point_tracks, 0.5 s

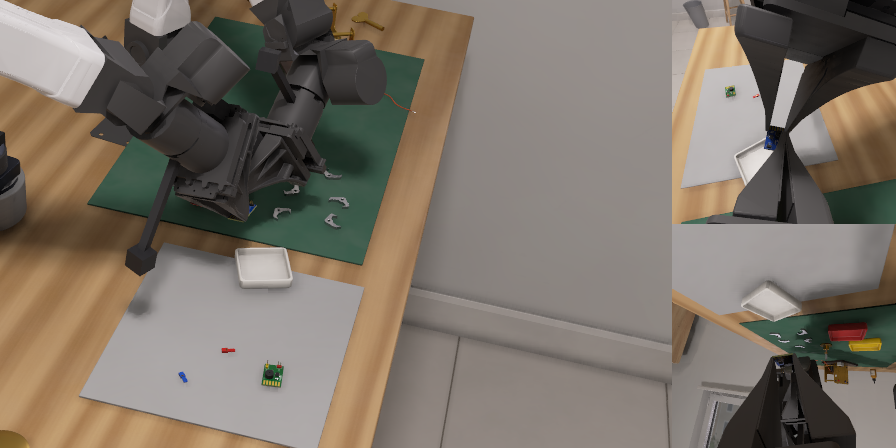R -111 -14 1216, 39 26 88, -88 -17 44, 19. L -104 -41 1232, -36 87 -34, -89 -21 41, 0. Camera 813, 12 -80 -59
0: (175.8, 177.5, 1.110)
1: (248.0, 213.4, 1.208)
2: (217.9, 207.6, 1.225)
10: (281.4, 94.9, 1.273)
11: (232.3, 183.7, 1.236)
12: (247.8, 187.3, 1.228)

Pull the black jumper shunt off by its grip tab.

0: (180.6, 173.2, 1.113)
1: (250.1, 202.9, 1.213)
2: (227.7, 199.1, 1.226)
10: (284.6, 82.6, 1.272)
11: (237.4, 172.9, 1.238)
12: (253.0, 176.3, 1.230)
